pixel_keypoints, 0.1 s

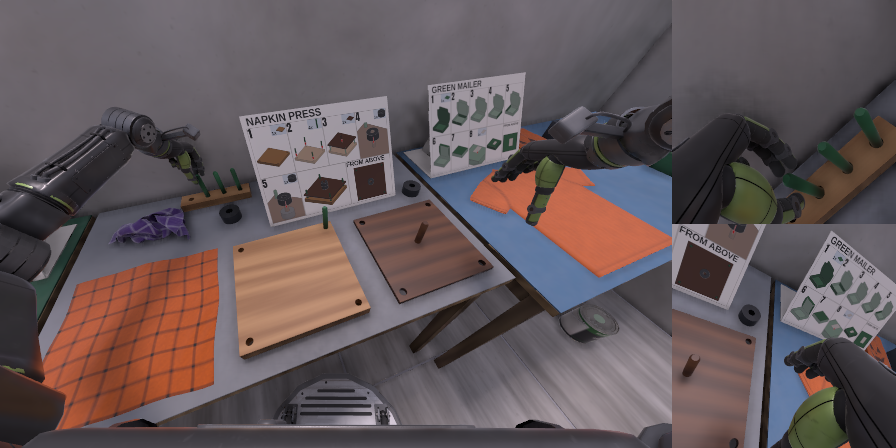R 333 -53 417, 0 67 74, 1 -74 67, 96, tips 15 -12 123, 21 106 124, 4 106 125, -13 107 122, -28 104 102. L -415 -143 667, 1 66 75, 17 74 -65, 23, tips 15 -27 124, 24 -66 126, 6 -66 125, -10 -40 66, -21 -39 59. Base. Head 0 48. Camera 502, 0 -67 -74

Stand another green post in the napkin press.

R725363500694490500662428500 L341374509361436513363425504t500496500i500506500m500505500r500500500l500500500 B500500500
